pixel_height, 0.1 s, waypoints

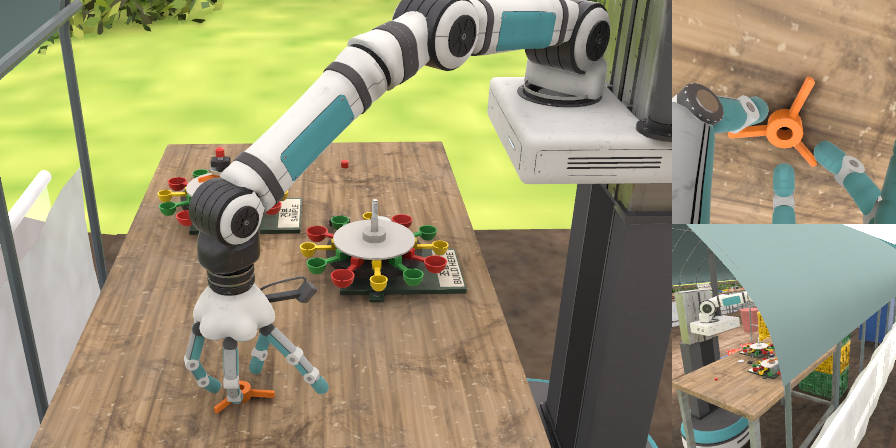R -135 690 890, 0 100 1, -60 1 -80, 49, tips 0 -33 146, 112 -37 129, 19 26 146, -19 27 147, -113 -36 129. Base. Camera 722, 0 46 89, 100 1 0

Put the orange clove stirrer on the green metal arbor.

R238383021500500500488t500507501i499500501m496495501r505493500l501500501 B500499500
